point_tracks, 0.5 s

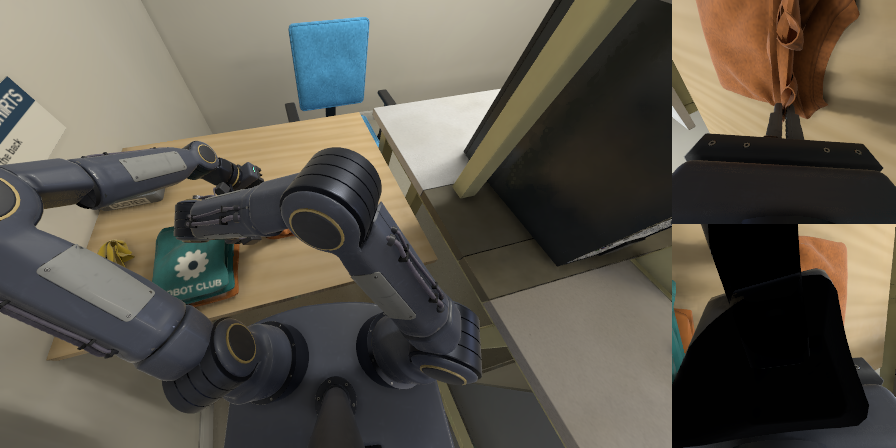R -180 11 629, 37 7 93, 84 -46 -30, 4. L -216 -95 695, 43 20 88, -84 45 31, 4. Base. Head -5 58. Camera 585, 0 -53 -85
0: (237.8, 224.0, 0.518)
1: (267.7, 228.7, 0.632)
2: (274.1, 224.9, 0.625)
10: (233.3, 177.7, 0.589)
11: (262.5, 194.4, 0.699)
12: (268.3, 190.5, 0.691)
base: (0.000, 0.000, 0.000)
head: (-0.086, 1.013)

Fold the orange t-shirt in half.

0: (234.7, 224.1, 0.514)
1: (265.2, 228.7, 0.629)
2: (270.6, 225.6, 0.623)
10: (230.5, 177.3, 0.586)
11: (260.1, 194.3, 0.695)
12: (265.0, 191.2, 0.689)
